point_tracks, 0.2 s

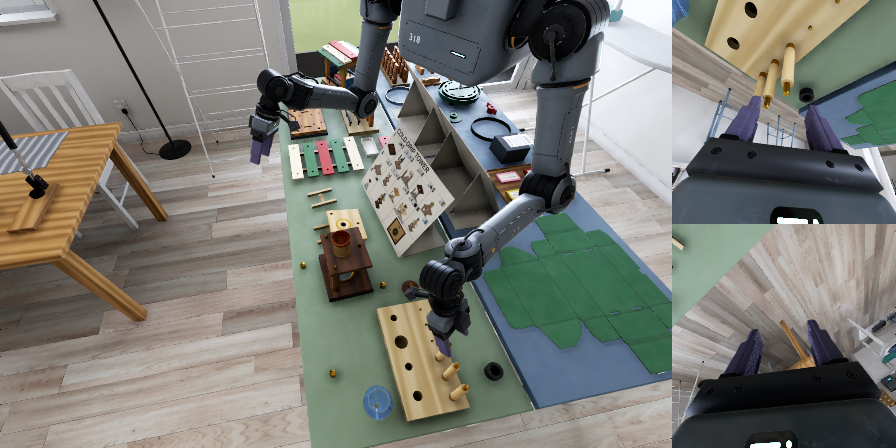R -232 -211 950, -30 77 56, -21 52 -83, 64. L 289 284 760, 33 80 51, 72 -56 41, 63. Base. Camera 974, -3 -62 -78
0: (266.4, 116.5, 0.883)
1: (264.8, 149.9, 0.985)
2: (253.7, 159.0, 0.915)
10: (445.7, 306.5, 0.699)
11: (462.1, 327.0, 0.777)
12: (442.9, 351.1, 0.743)
base: (0.000, 0.000, 0.000)

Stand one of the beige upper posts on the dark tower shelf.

0: (266.3, 116.5, 0.883)
1: (264.8, 149.9, 0.985)
2: (253.6, 159.0, 0.915)
10: (443.6, 309.3, 0.714)
11: (457.1, 332.7, 0.787)
12: (443.9, 349.1, 0.763)
